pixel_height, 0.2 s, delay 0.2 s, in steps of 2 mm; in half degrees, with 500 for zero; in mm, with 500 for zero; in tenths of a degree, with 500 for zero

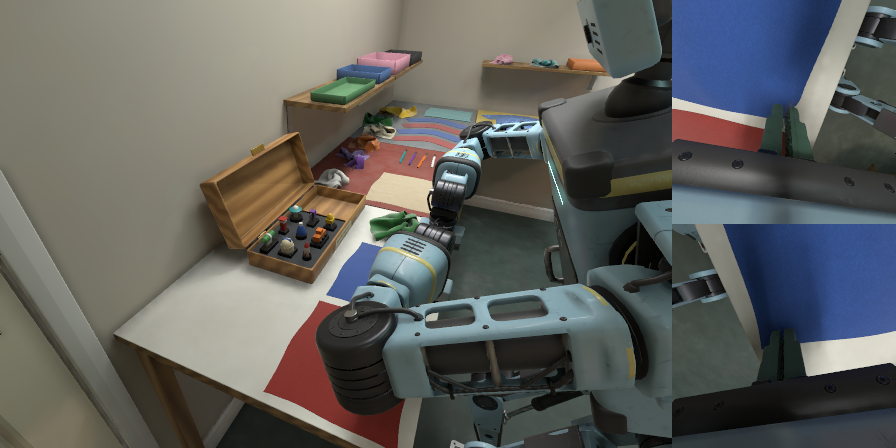R 284 580 707, 0 100 -1, -90 0 43, 3. L 193 580 505, 0 100 0, 91 0 -42, 6. Base. Camera 1374, 1 55 84, 100 -3 0

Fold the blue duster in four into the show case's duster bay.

R432261396500500500497 L414318396500500500495
